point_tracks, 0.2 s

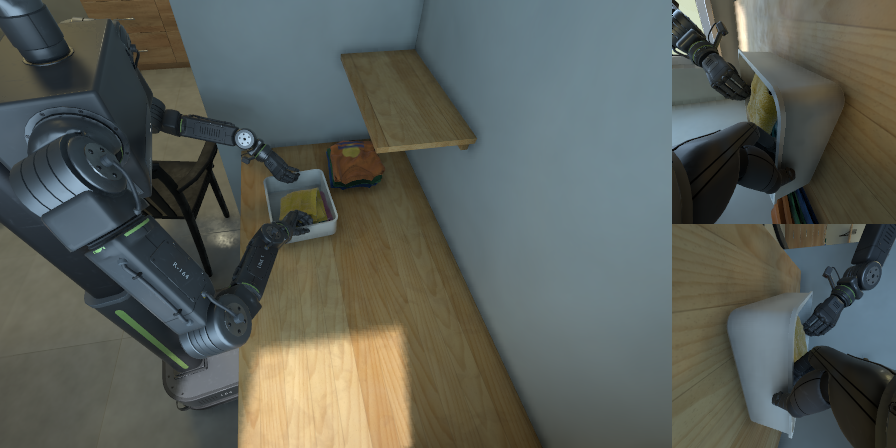R -92 16 1013, 69 23 69, -30 -77 56, 0, tips 13 35 104, 17 46 105, 4 46 105, -11 46 103, -24 43 92. L -151 -166 1157, 66 15 74, -36 -80 48, 0, tips 13 -36 103, 17 -47 105, 3 -48 105, -11 -48 102, -23 -45 92. Base. Camera 864, 2 -62 -78
0: (273.3, 218.9, 0.930)
1: (306.1, 230.6, 1.007)
2: (304.5, 225.5, 1.018)
3: (0.013, 0.035, 0.104)
4: (0.017, 0.046, 0.105)
5: (0.004, 0.046, 0.105)
6: (-0.011, 0.046, 0.103)
7: (-0.024, 0.043, 0.092)
10: (264.3, 166.3, 1.069)
11: (291.3, 173.7, 1.162)
12: (292.9, 177.8, 1.152)
13: (0.013, -0.036, 0.103)
14: (0.017, -0.047, 0.105)
15: (0.003, -0.048, 0.105)
16: (-0.011, -0.048, 0.102)
17: (-0.023, -0.045, 0.092)
base: (0.000, 0.000, 0.000)

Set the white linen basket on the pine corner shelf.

0: (273.5, 218.6, 0.931)
1: (306.1, 230.4, 1.008)
2: (304.5, 225.3, 1.019)
3: (0.015, 0.054, 0.096)
4: (0.017, 0.035, 0.100)
5: (0.004, 0.041, 0.102)
6: (-0.010, 0.041, 0.101)
10: (264.3, 166.2, 1.069)
11: (291.2, 173.6, 1.162)
12: (292.9, 177.7, 1.152)
13: (0.015, -0.054, 0.095)
14: (0.017, -0.038, 0.101)
15: (0.003, -0.043, 0.103)
16: (-0.010, -0.044, 0.101)
17: (-0.023, -0.044, 0.092)
